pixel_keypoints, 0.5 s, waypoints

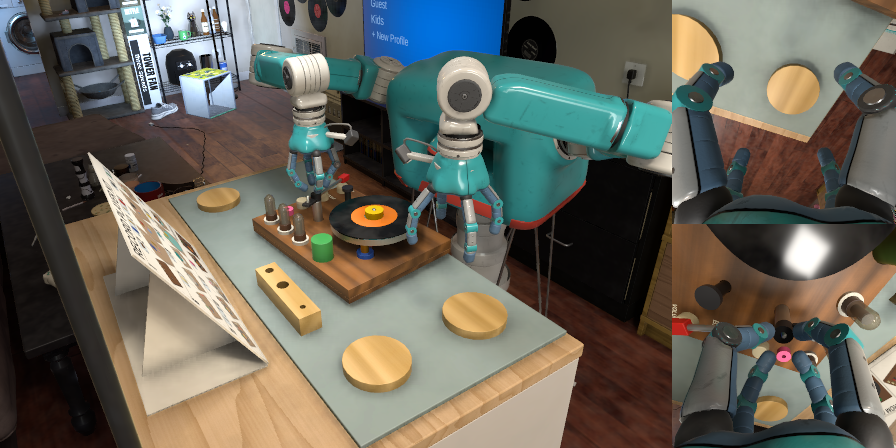R -42 -80 1080, 5 88 48, -96 19 -23, 27, tips 0 -21 123, 20 0 123, 0 20 123, -20 0 123. L 174 12 806, 5 87 49, -14 -48 87, 110, tips 0 62 123, 62 0 123, 0 -62 123, -61 0 123. Base. Camera 584, -6 -87 -49

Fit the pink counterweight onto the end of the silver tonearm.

R476363514490448509467452508t500500499i501500500m500500500r499500500 L621397500603479502633546497t500500500i500500500m500500500r500500500 B500500500
